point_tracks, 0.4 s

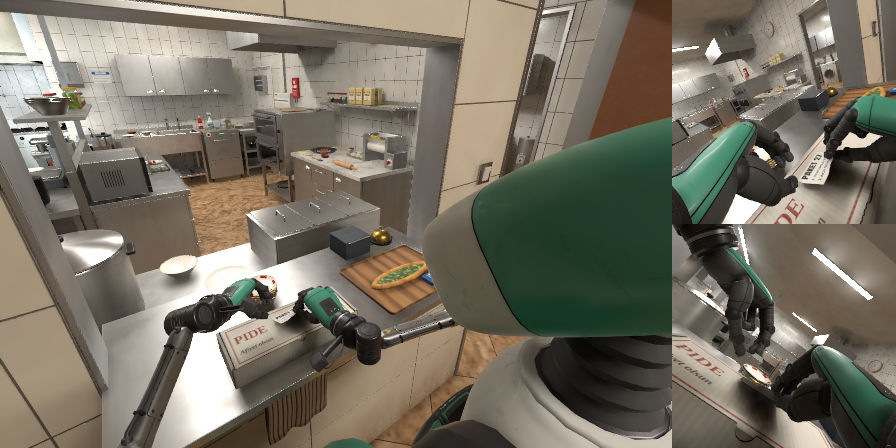R -89 215 759, -50 35 79, -43 -90 12, 0, tips 15 41 124, 24 50 125, 6 50 125, -10 42 56, -22 41 51. L -171 202 732, 37 60 71, 0 76 -65, 17, tips 15 -30 125, 24 -63 125, 7 -63 126, -10 -40 66, -21 -39 60. Base. Camera 606, 0 -91 -42
0: (321.9, 302.1, 0.664)
1: (301.1, 312.4, 0.757)
2: (297.8, 305.0, 0.760)
3: (0.015, 0.041, 0.124)
4: (0.024, 0.050, 0.125)
5: (0.006, 0.050, 0.125)
6: (-0.010, 0.042, 0.056)
7: (-0.022, 0.041, 0.051)
10: (234.1, 283.9, 0.647)
11: (262.9, 314.2, 0.720)
12: (265.2, 299.7, 0.744)
13: (0.015, -0.030, 0.125)
14: (0.024, -0.063, 0.125)
15: (0.007, -0.063, 0.126)
16: (-0.010, -0.040, 0.066)
17: (-0.021, -0.039, 0.060)
base: (0.000, 0.000, 0.000)

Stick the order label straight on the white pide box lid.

0: (321.7, 302.8, 0.666)
1: (302.2, 316.3, 0.757)
2: (298.7, 308.7, 0.761)
3: (0.018, 0.061, 0.116)
4: (0.021, 0.039, 0.121)
5: (0.005, 0.041, 0.120)
7: (-0.021, 0.041, 0.052)
10: (239.7, 283.6, 0.650)
11: (267.1, 312.4, 0.726)
12: (267.6, 298.2, 0.750)
13: (0.015, -0.031, 0.125)
